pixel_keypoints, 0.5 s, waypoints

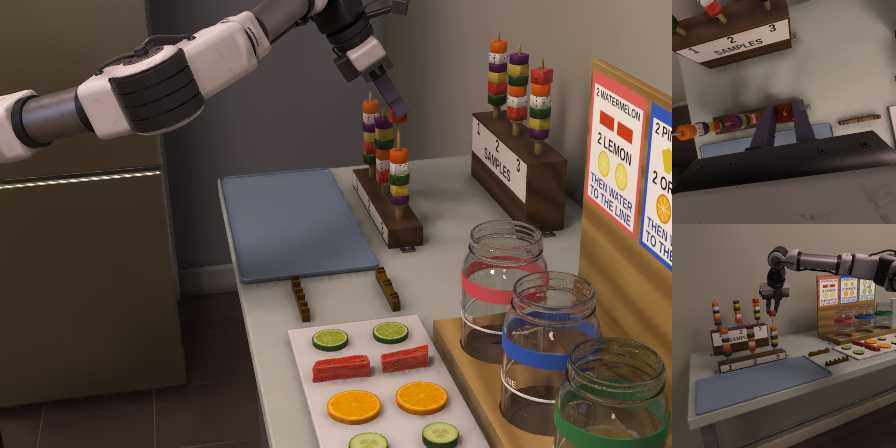R 94 -181 1510, 53 75 40, 18 37 -91, 23. Base. Camera 643, -4 -92 -39

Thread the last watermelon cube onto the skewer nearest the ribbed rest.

R520248506558338504563348507 B500500500
